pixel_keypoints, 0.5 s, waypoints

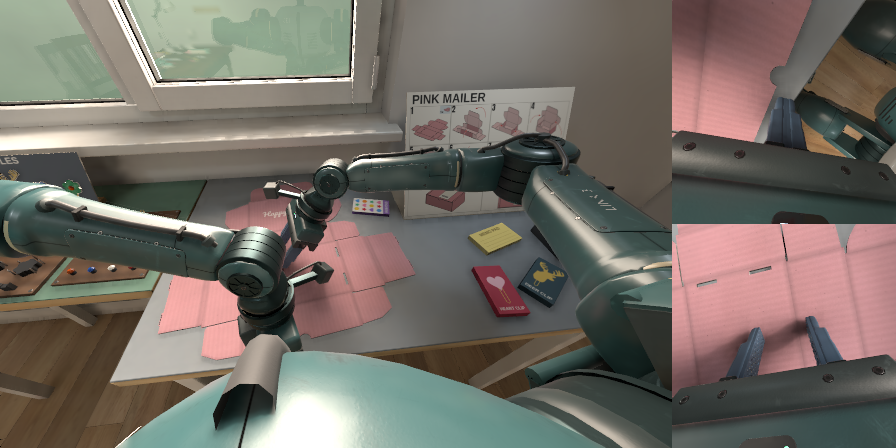R -117 62 525, -54 69 48, -26 -68 68, 51. L -80 209 384, 5 80 59, 41 53 -75, 0. Base. Head -15 45. Camera 432, 0 -71 -70

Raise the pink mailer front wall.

R474494525451566531448533520 L435606554451679543448664542 B500500500
